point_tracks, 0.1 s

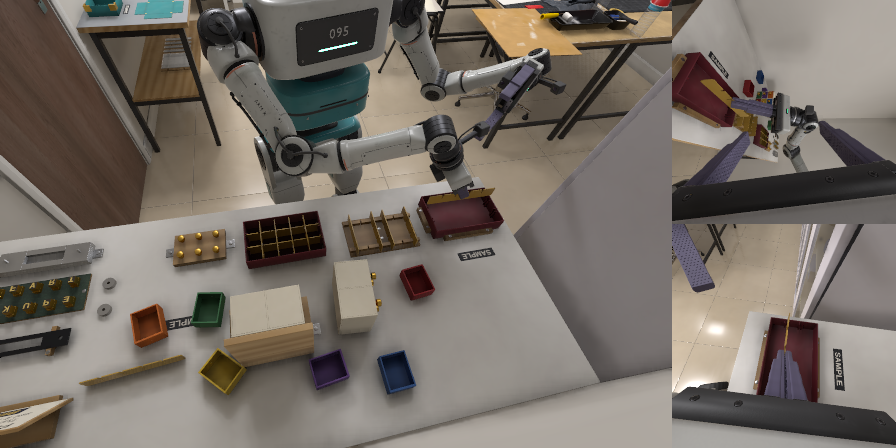R 335 -83 865, 49 38 79, 20 83 -52, 1. L 386 -266 809, -65 68 -35, 5 -42 -91, 128. Base. Camera 744, 5 -56 -83
0: (452.3, 168.4, 0.770)
1: (460.1, 188.5, 0.870)
2: (463.3, 194.6, 0.859)
10: (513.3, 89.7, 0.851)
11: (506.7, 92.2, 0.742)
12: (477.6, 135.4, 0.876)
base: (0.000, 0.000, 0.000)

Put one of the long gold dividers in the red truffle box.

0: (454.8, 169.7, 0.779)
1: (462.2, 189.8, 0.879)
2: (465.3, 195.6, 0.868)
10: (513.2, 89.7, 0.850)
11: (506.6, 92.2, 0.741)
12: (477.5, 135.4, 0.876)
